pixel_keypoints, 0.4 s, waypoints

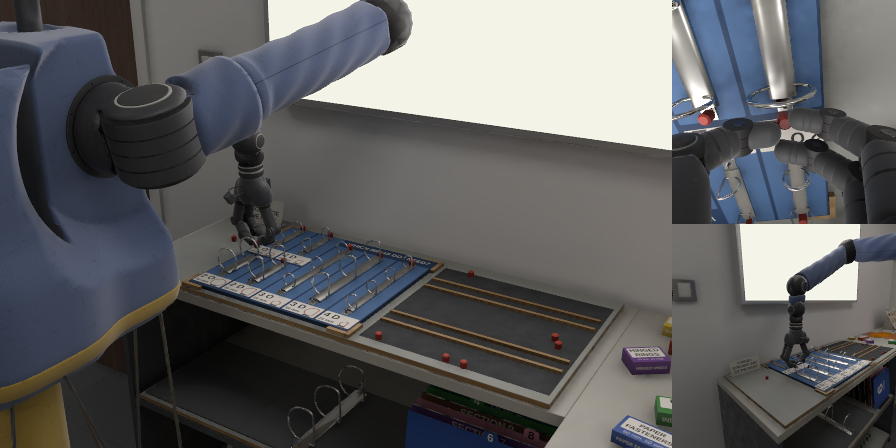R -190 44 1981, 6 91 41, -69 -26 68, 0, tips 0 -14 159, 15 13 162, -15 2 157. Base. Camera 1599, -1 -93 -36

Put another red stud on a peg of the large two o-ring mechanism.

R417461500t500508495i500486492m500500500 B500500500
